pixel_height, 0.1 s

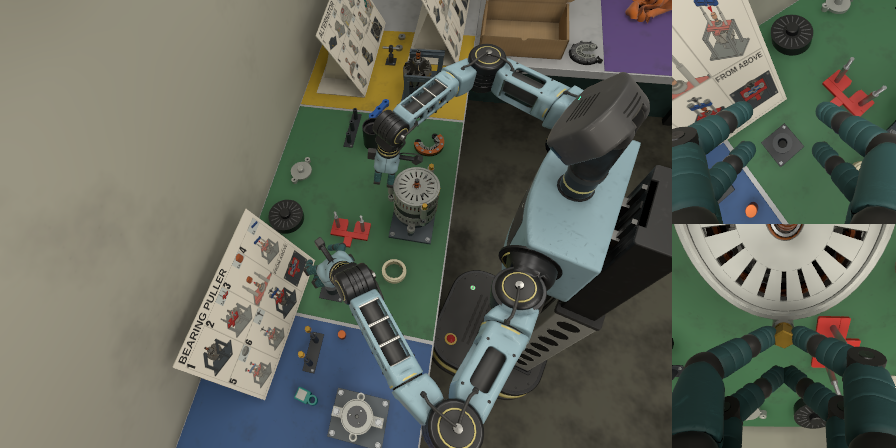R 17 1024 685, -9 100 1, -21 -1 -98, 8, tips 19 -12 130, 19 12 130, -19 5 130, -19 -5 130. L -145 962 409, -39 74 54, 81 0 58, 47, tips 19 32 131, 19 -32 131, -19 -32 131, -19 32 131. Base. Camera 1198, -11 88 47, 99 12 0

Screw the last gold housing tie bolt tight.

R385176176500545500492t500504499i500494498m500495498r500506498 L324261236t500500500i500500500m500500500r500500500 B500500500
